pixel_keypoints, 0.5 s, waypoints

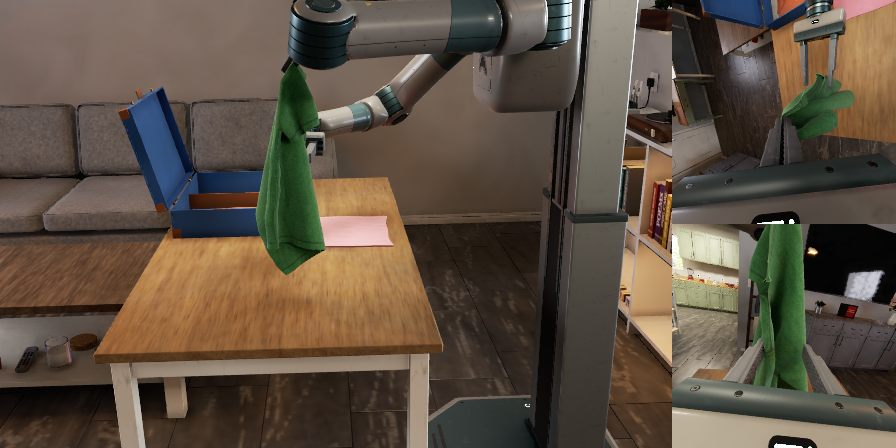R -111 -140 1684, -12 41 -91, -99 -3 12, 66. L -98 -326 1550, -55 76 34, 83 52 19, 3. Base. Camera 701, -2 -95 -32

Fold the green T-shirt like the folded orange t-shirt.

R460383500469408500432406500 L483193500456270500449263500 B500500500
